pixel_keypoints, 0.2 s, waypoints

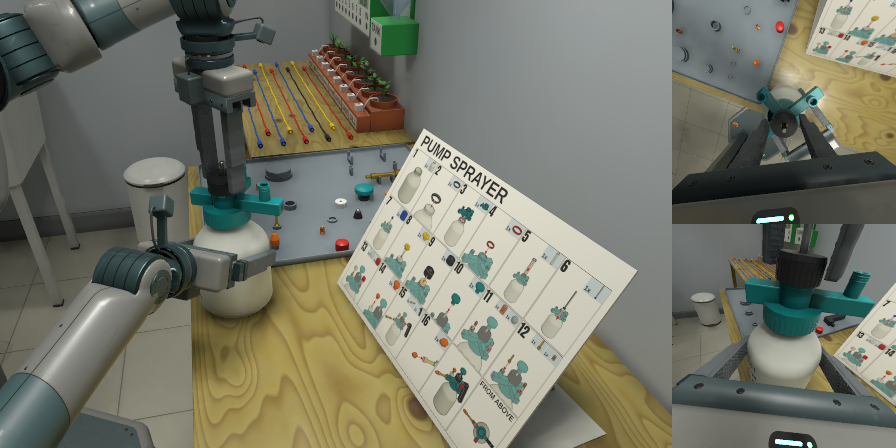R -166 43 905, 28 -9 96, 95 15 -26, 117. L -167 -71 834, 0 86 51, 70 37 -62, 57. Base. Camera 593, 0 -86 -51

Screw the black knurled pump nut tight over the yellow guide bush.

R359556500361529498433549502 L378310500408435509367420490 B500500500
